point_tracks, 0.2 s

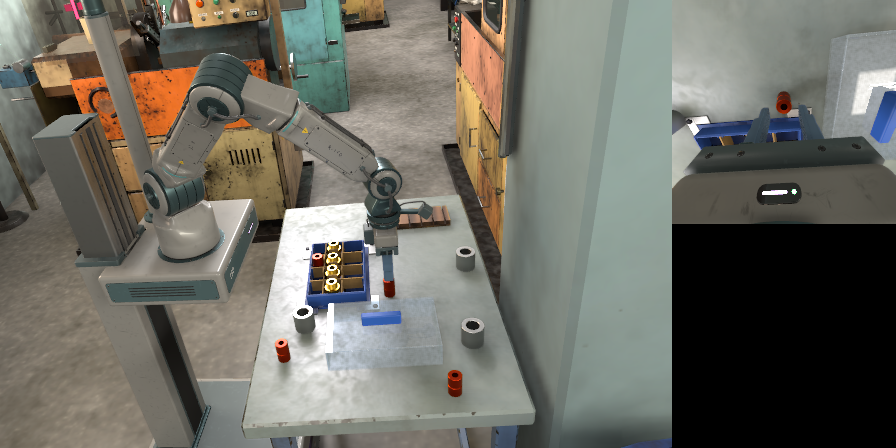R 115 99 1207, 11 85 52, -2 52 -85, 41. Base. Camera 796, -11 -85 -52
0: (383.4, 221.5, 1.145)
1: (386.2, 259.7, 1.233)
2: (387.8, 276.0, 1.181)
base: (0.000, 0.000, 0.000)

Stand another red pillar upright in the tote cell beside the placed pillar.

0: (383.8, 225.6, 1.150)
1: (386.5, 263.3, 1.238)
2: (388.1, 279.7, 1.186)
